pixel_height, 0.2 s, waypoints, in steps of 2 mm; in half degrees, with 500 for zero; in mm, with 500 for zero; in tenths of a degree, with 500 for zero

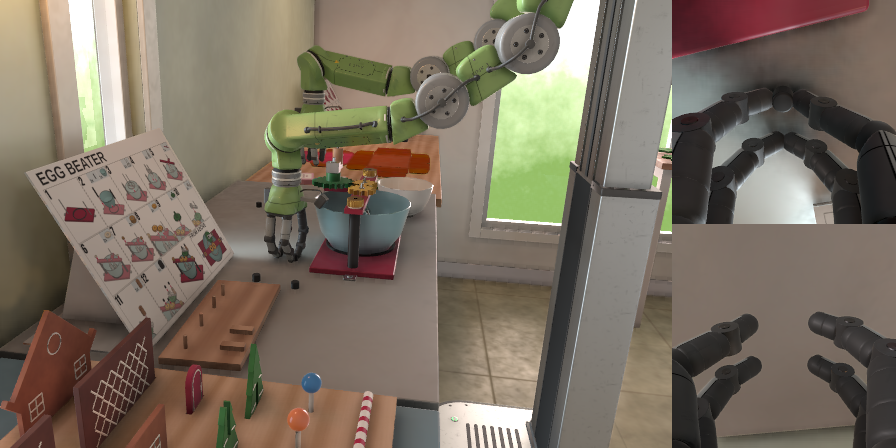R -55 318 1580, 0 100 0, -27 0 -96, 35, tips 18 -26 146, 18 26 147, -18 26 147, -18 -26 147. L -92 434 1143, 0 100 0, -39 0 -92, 11, tips 18 12 147, 18 -15 147, -18 -5 147, -18 7 146. Base. Camera 1269, 1 31 95, 100 -3 0

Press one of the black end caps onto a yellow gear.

R312157476500500500499t500500500i500500500m500500500r500500500 L285250420500500500489t500486493i500521490m500520489r500482490 B500500500
